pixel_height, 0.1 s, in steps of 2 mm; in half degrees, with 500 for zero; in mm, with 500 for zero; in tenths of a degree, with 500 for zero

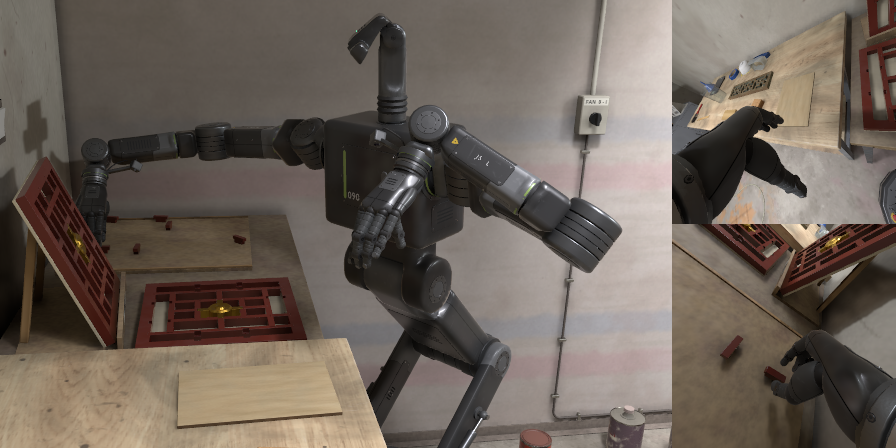R -579 604 1752, 0 100 0, 11 0 -99, 15, tips 15 26 125, 15 69 126, 6 43 74, -10 40 66, -21 39 60. L 81 416 1182, 0 100 0, 70 0 72, 96, tips 15 12 123, 21 -106 124, 4 -106 125, -13 -107 122, -28 -104 102. Base. Camera 1497, 1 30 95, 100 -2 0

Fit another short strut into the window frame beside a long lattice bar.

R100241444500501501494t500506500i500494500m500500500r500500500l500500500 B500500500
